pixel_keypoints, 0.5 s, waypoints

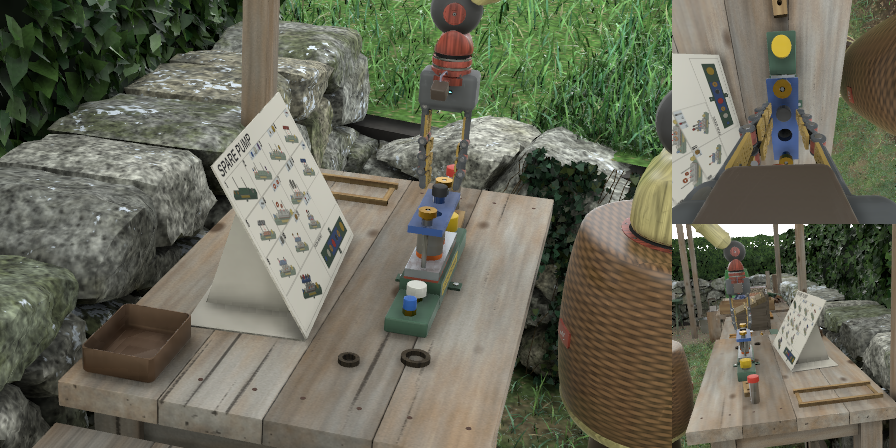R 176 -81 1866, -5 92 38, 96 14 -22, 39. Base. Camera 804, 5 -93 -38

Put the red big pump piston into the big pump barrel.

R617269518588368519632376517 B500499500
